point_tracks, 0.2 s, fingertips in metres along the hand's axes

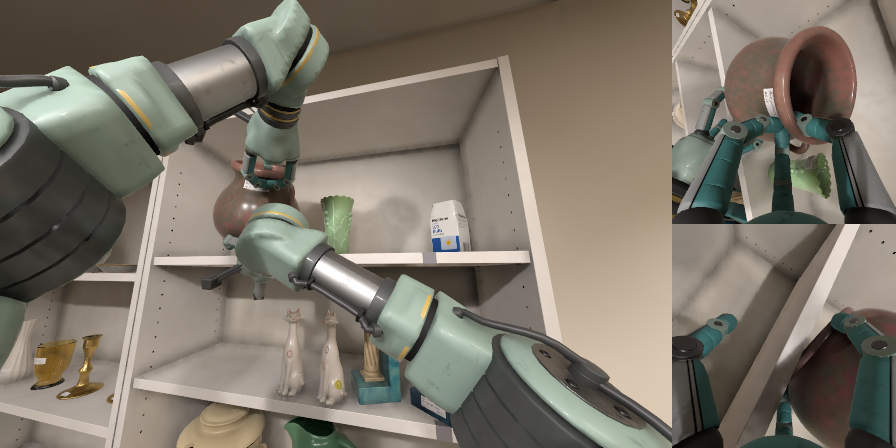R -170 82 491, -40 25 88, -4 -96 26, 116, tips 0 -66 147, 58 33 147, -57 33 146. L -140 -87 454, -36 50 79, -12 -86 49, 4, tips 0 15 145, 5 -6 142, -5 -6 142. Camera 227, 0 -98 21
0: (263.7, 252.7, 0.385)
1: (255.7, 292.6, 0.473)
2: (258.9, 230.0, 0.509)
3 thumb: (0.000, -0.066, 0.147)
4 index: (0.058, 0.033, 0.147)
5 middle: (-0.057, 0.033, 0.146)
10: (274.4, 131.3, 0.360)
11: (266.2, 175.5, 0.460)
12: (265.8, 184.7, 0.448)
13 thumb: (0.000, 0.015, 0.145)
14 index: (0.005, -0.006, 0.142)
15 middle: (-0.005, -0.006, 0.142)

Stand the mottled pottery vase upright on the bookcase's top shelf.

0: (264.5, 256.7, 0.383)
1: (256.2, 292.5, 0.473)
2: (259.5, 236.0, 0.505)
4 index: (0.049, 0.042, 0.146)
5 middle: (-0.051, 0.036, 0.147)
10: (275.3, 132.7, 0.357)
11: (266.8, 175.6, 0.459)
12: (266.5, 185.9, 0.446)
13 thumb: (0.000, -0.005, 0.134)
14 index: (-0.013, 0.008, 0.127)
15 middle: (0.013, 0.007, 0.128)
